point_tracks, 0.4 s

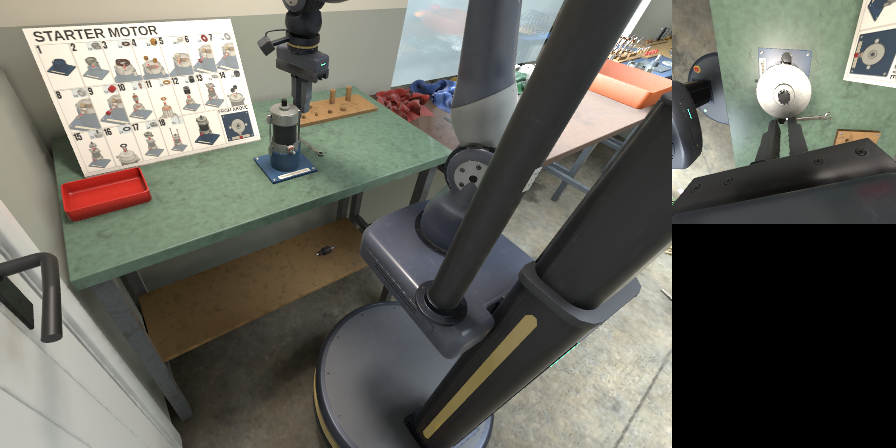R -81 -276 788, -9 72 69, -79 -47 39, 14. Base. Camera 1353, 9 -72 -69
0: (301.5, 49.0, 0.705)
1: (305.8, 106.9, 0.781)
2: (294.8, 102.0, 0.794)
base: (0.000, 0.000, 0.000)

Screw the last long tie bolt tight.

0: (302.3, 49.3, 0.703)
1: (303.1, 107.4, 0.777)
2: (299.2, 102.5, 0.793)
